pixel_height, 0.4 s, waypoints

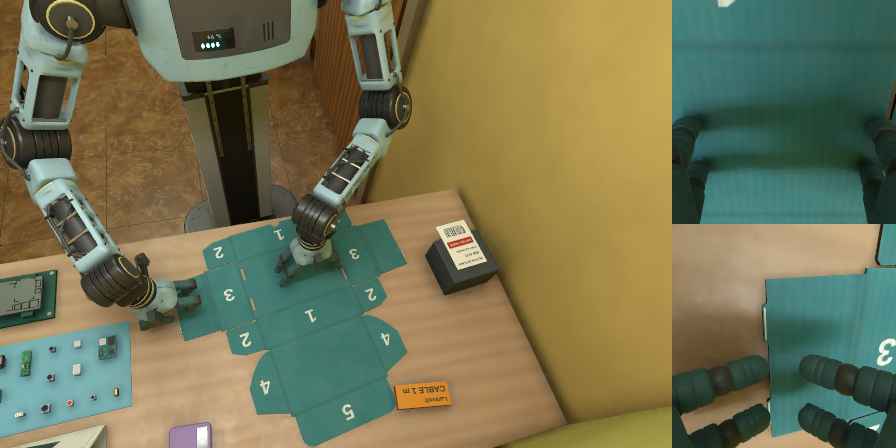R -233 902 305, 29 95 12, 88 -31 37, 17, tips 19 -17 109, 19 17 109, -19 17 109, -19 -17 109. L 34 901 416, 0 100 -1, 93 0 38, 112, tips 19 67 131, 19 -67 131, -19 -67 131, -19 67 131. Base. Camera 915, 9 86 51, 99 -11 0

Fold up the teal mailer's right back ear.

R182310000500500499501t500500500i500500499m500500499r500500499 L308267006500500500490t500497502i500502501m500500500r500497502 B500500500
